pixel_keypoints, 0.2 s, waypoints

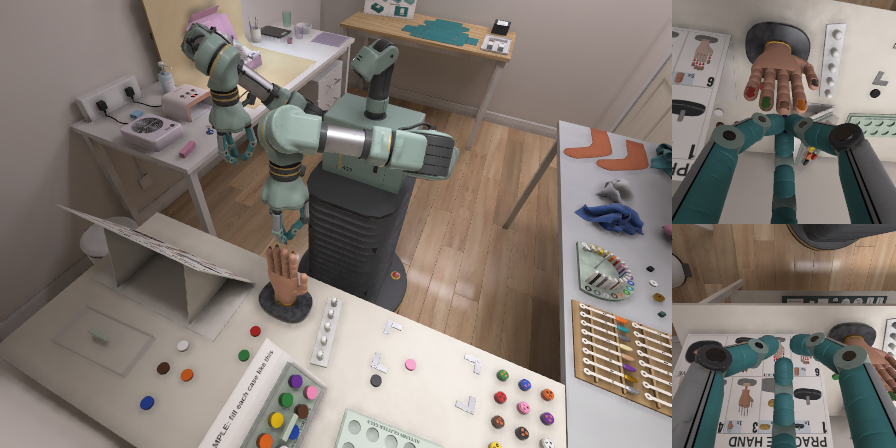R -254 -176 856, -5 68 74, 58 62 -53, 13, tips 0 -14 147, 13 7 147, -13 7 147. L -112 23 731, -9 79 61, 97 -8 25, 1, tips 0 9 146, 7 -3 147, -8 -4 147. Base. Camera 844, 6 -68 -73

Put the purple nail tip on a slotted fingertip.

R393333500398391502405403497t500500500i500499500m500500500 L447447505451516504445517506t500500499i499501500m501500499 B500500500
